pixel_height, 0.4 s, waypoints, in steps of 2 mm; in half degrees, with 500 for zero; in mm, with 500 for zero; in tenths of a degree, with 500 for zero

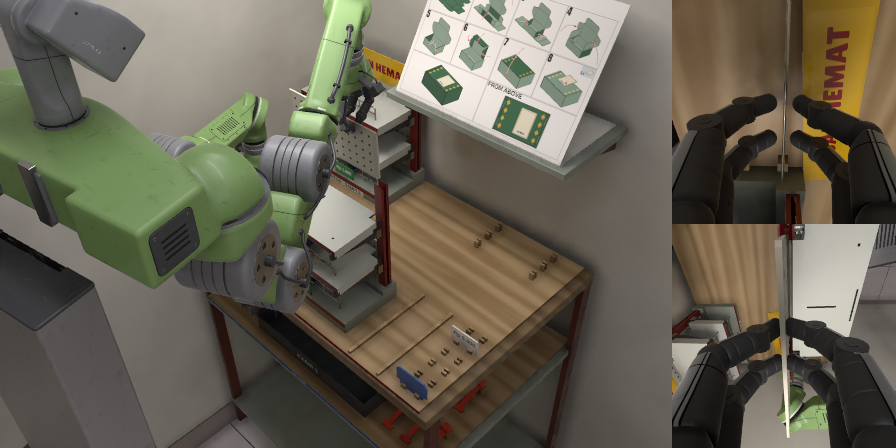R -26 770 1231, -5 99 16, -74 7 -66, 0, tips 19 -7 146, 18 7 146, -18 7 146, -18 -6 146. L -255 1132 1468, -1 100 -1, 74 1 68, 12, tips 18 14 146, 18 -14 146, -18 -14 146, -18 14 146. Base. Camera 2062, -4 64 77, 100 6 0

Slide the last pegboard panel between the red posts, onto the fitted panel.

R348128636499499502500t500525485i500466476m500466476r500533477 L263197465500500500501t500500500i500500500m500500500r500500500 B500500500
